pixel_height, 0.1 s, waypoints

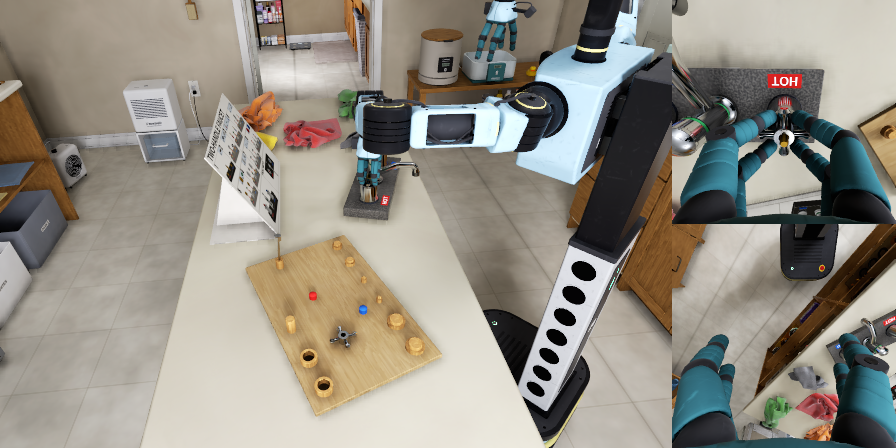R 451 398 1336, 0 100 0, -70 0 -71, 112, tips 19 -66 131, 19 66 131, -19 66 131, -19 -66 131. L 71 664 1083, 0 100 0, -22 0 -97, 14, tips 19 15 131, 19 -15 131, -19 -15 131, -19 15 131. Base. Camera 767, -2 61 80, 100 4 0

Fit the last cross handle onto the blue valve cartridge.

R495049369 L368177103500500500506t500504500i500497500m500497500r500504500 B500500500
